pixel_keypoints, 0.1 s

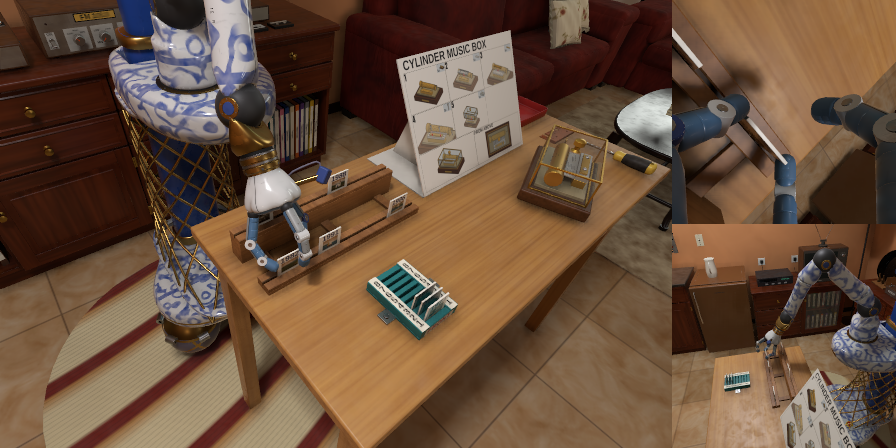R -71 54 663, 29 92 26, -40 36 -84, 53, tips 0 -36 146, 27 15 145, -30 19 147. Base. Camera 555, 7 -74 -67

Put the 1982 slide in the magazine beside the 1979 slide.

R435436484468527476451550494t500503499i500500500m503497499
